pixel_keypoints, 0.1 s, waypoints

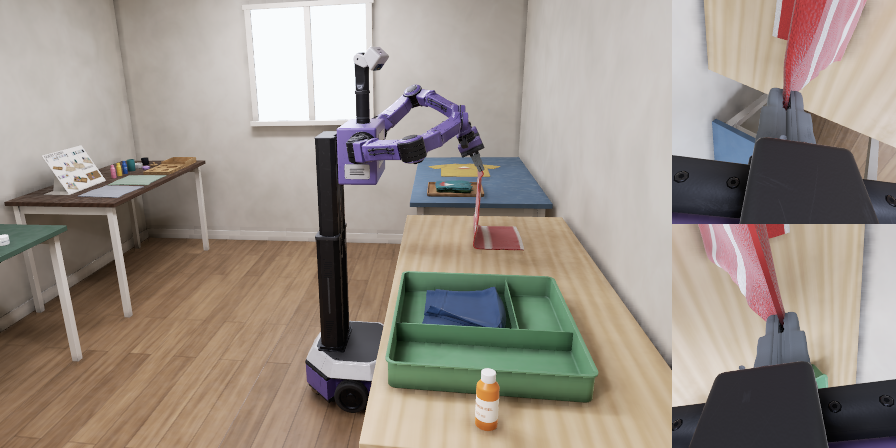R 591 -229 2237, 45 87 19, 87 -39 -30, 3. L 648 -319 2520, 46 87 19, -87 39 30, 4. Base. Camera 831, -4 -95 -30

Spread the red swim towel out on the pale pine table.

R618401513628440512630439514 L616383512626418511628417513 B500500501
